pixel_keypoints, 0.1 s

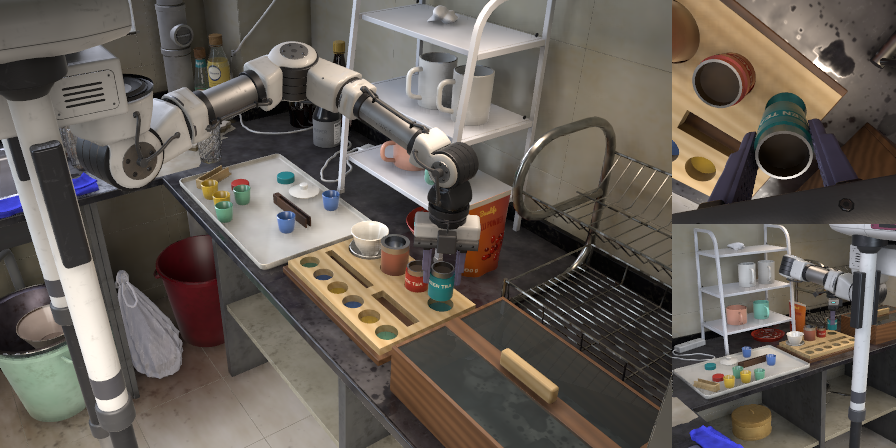R 193 95 1187, 0 86 51, 99 7 -12, 44. Base. Camera 784, -1 -86 -51

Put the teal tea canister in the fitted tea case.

R609502506590583505619586506 B500500500
